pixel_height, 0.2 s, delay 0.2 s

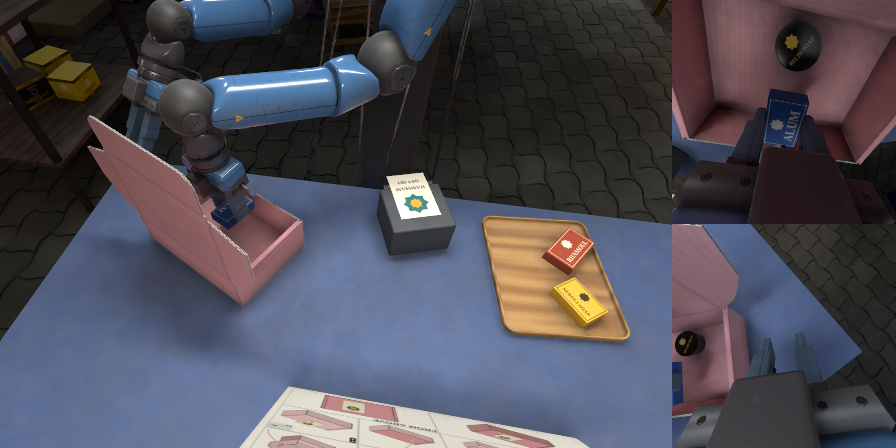R -368 503 610, -37 79 -49, -80 0 60, 26. L -184 554 495, 6 99 9, -81 0 59, 43. Base. Camera 638, 1 77 63, 100 -2 0

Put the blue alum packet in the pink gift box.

R139141135 L234221035500500500497 B500500500
